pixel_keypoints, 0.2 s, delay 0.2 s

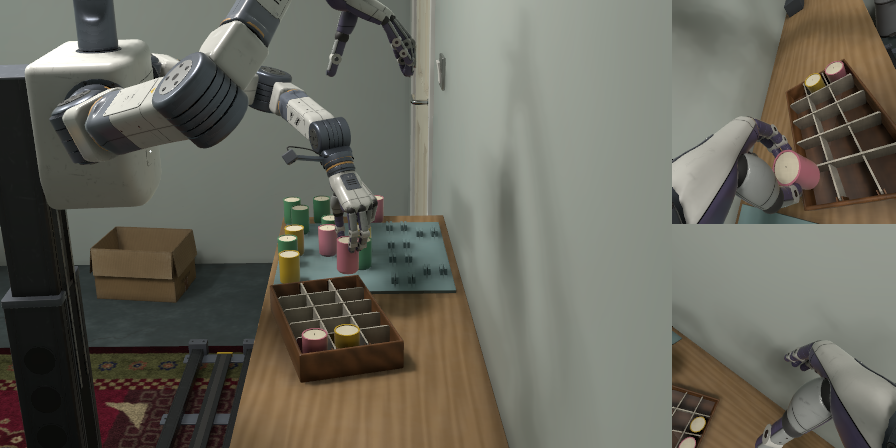R 52 -246 1354, 2 94 34, 100 -4 5, 96, tips 15 -12 123, 21 106 124, 4 106 125, -13 107 122, -28 104 102. L 26 35 1742, 1 94 35, -47 -30 83, 39, tips 15 -18 124, 23 -73 125, 6 -72 126, -10 -43 56, -22 -42 51. Base. Camera 786, -2 -94 -34

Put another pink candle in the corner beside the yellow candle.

R531151500495268500568265500 L525464438520547437531559442t501488498i499506499m500507498r500500500l500500500 B500500500
